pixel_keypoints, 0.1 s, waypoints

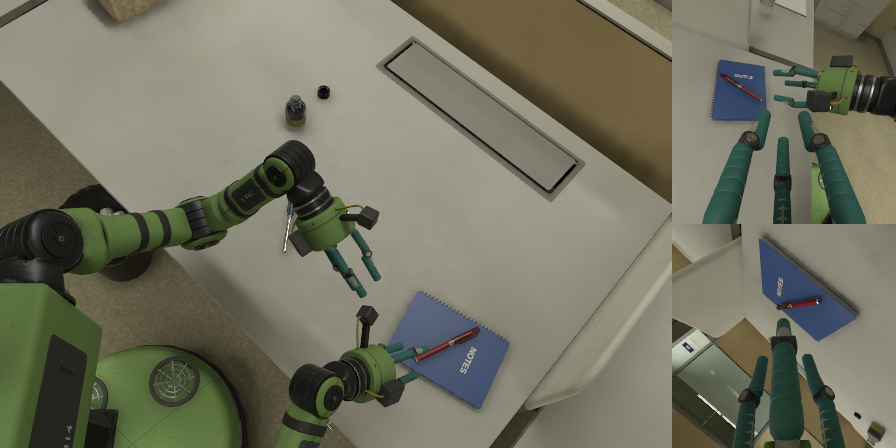R 131 234 972, 69 -3 72, -59 56 59, 51. L 44 97 924, 51 82 27, -18 40 -90, 36. Camera 1103, 5 -42 -90

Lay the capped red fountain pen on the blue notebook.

done
